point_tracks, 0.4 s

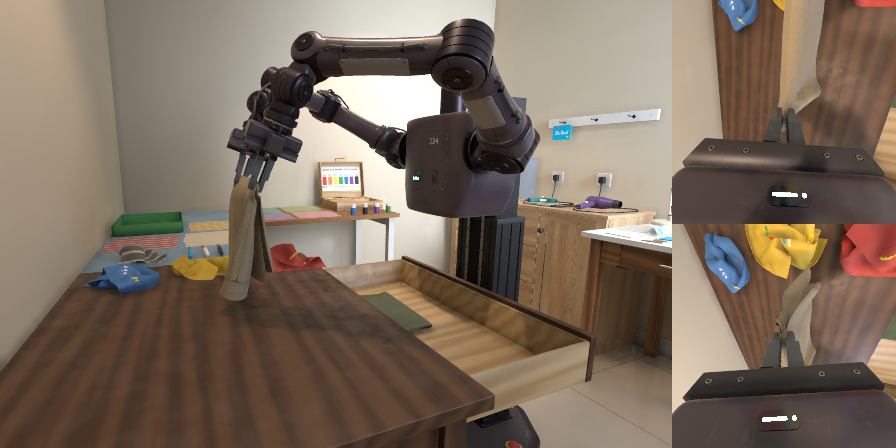R -251 -117 988, -25 96 -12, 86 28 42, 8. L -167 -82 783, -39 90 20, 87 28 41, 7. Base. Camera 451, 0 -99 -17
0: (252.3, 136.1, 1.003)
1: (234.6, 176.8, 0.982)
2: (244.8, 180.3, 0.994)
10: (275.5, 129.2, 0.759)
11: (261.1, 185.8, 0.789)
12: (248.9, 181.7, 0.778)
base: (0.000, 0.000, 0.000)

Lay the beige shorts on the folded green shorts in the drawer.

0: (261.8, 146.1, 1.010)
1: (242.6, 186.2, 0.993)
2: (252.0, 189.7, 1.004)
10: (286.9, 143.1, 0.778)
11: (269.7, 197.7, 0.801)
12: (259.1, 193.7, 0.791)
